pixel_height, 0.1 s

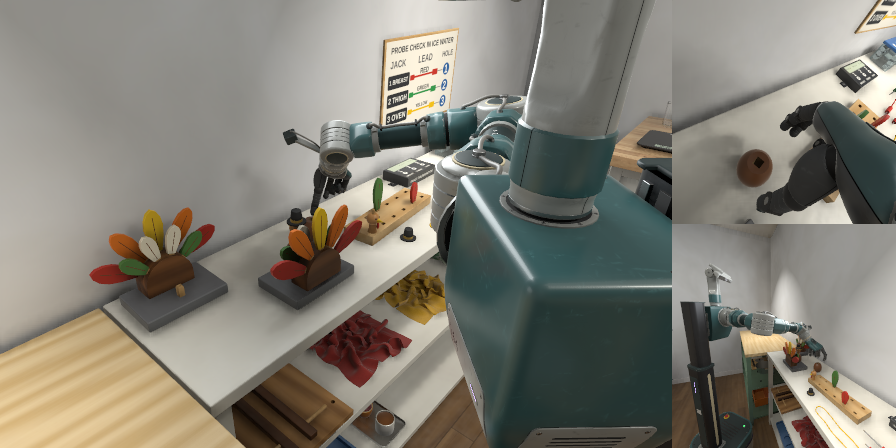R -39 502 1034, -25 97 4, 20 1 98, 82, tips 15 -2 125, 24 95 125, 7 95 125, -10 40 66, -21 39 59. Base. Camera 619, 0 48 88, 100 0 0

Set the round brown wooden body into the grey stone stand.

R312208092500500500499t500500500i500500500m500500500r500500500l500500500 B500500500
